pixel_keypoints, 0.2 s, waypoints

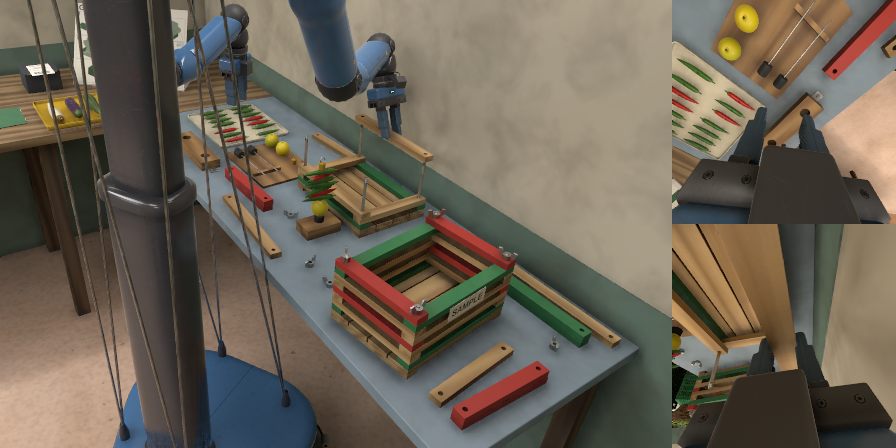R 150 -250 1594, 16 95 26, 82 -27 51, 29. L -286 -363 1689, -7 83 55, -42 47 -77, 42. Base. Camera 843, 7 -83 -55

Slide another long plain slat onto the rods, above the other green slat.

R547301503550368508556365499 L399250500395316500406306500 B500500500
